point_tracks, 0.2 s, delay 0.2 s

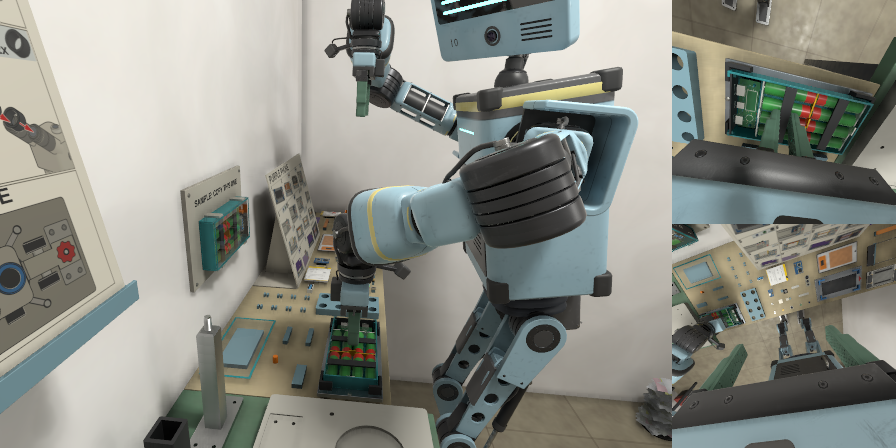R 64 -269 881, -3 95 31, 14 -30 94, 110. L 34 212 705, -3 95 30, -9 29 -95, 13. Base. Camera 458, 3 -95 -31
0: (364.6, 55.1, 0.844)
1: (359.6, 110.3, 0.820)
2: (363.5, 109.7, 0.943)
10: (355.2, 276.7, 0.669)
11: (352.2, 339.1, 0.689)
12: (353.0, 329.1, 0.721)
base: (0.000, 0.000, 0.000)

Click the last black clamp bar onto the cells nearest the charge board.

0: (364.1, 54.8, 0.844)
1: (359.1, 110.1, 0.819)
2: (363.0, 109.4, 0.942)
10: (355.2, 275.3, 0.668)
11: (352.4, 335.8, 0.694)
12: (352.9, 329.7, 0.713)
